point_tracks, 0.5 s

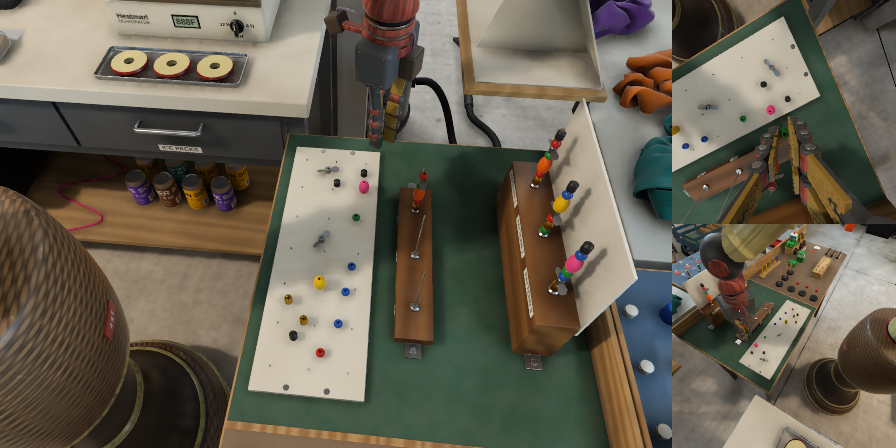R 69 -144 755, 1 57 82, 52 -71 48, 11. Camera 665, -1 -57 -82
0: (384.2, 68.6, 0.656)
1: (373.8, 138.1, 0.747)
2: (383.2, 126.0, 0.762)

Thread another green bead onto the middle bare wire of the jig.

0: (421.3, 98.7, 0.572)
1: (407.5, 173.4, 0.662)
2: (411.8, 158.7, 0.678)
